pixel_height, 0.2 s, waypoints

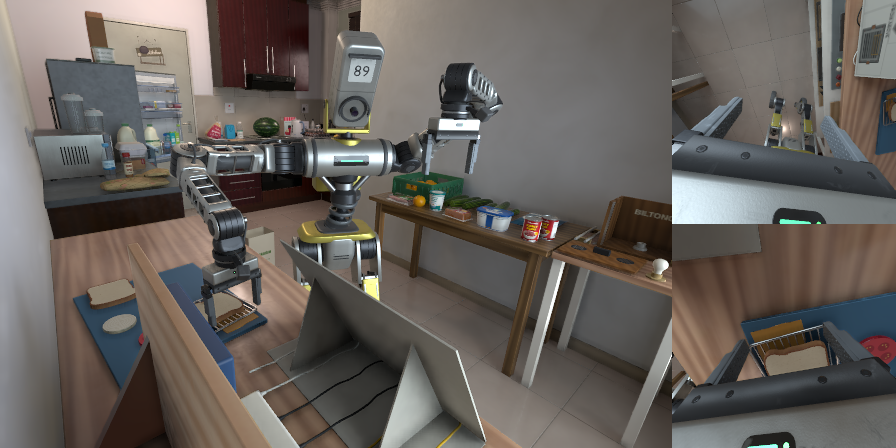R -216 455 686, 2 100 2, -69 3 -73, 104. L 280 149 856, 0 100 0, -97 0 -25, 110. Base. Camera 517, 1 33 94, 100 -3 0

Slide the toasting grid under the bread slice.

R237319038497491502500 L447168368 B500500500
